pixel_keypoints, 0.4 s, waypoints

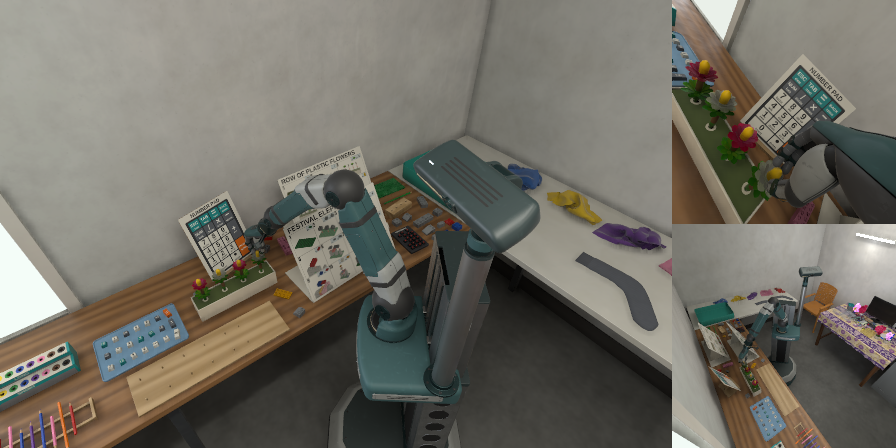R -280 97 1440, 3 75 66, -79 -39 48, 17, tips 15 31 124, 24 62 125, 7 63 126. Base. Camera 1192, -3 -75 -66

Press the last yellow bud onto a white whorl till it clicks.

R416502499428544495416534504t500485500i500516500m500514500 B500500500
